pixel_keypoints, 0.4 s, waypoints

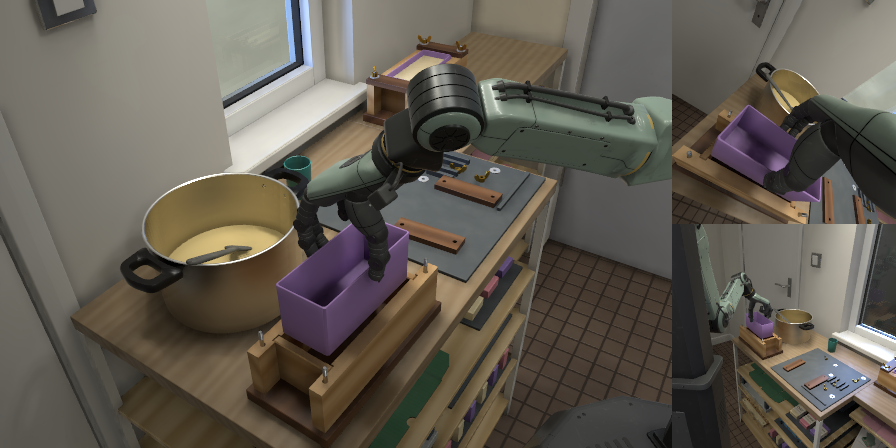R 11 41 804, 5 81 58, -80 -32 51, 75, tips 21 7 149, 31 101 150, 8 101 150, -14 52 67. Base. Camera 703, -4 -80 -60

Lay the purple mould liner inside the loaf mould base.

R501430505532563508483533499t501512500i499495500m500494499r500500500 B500500500
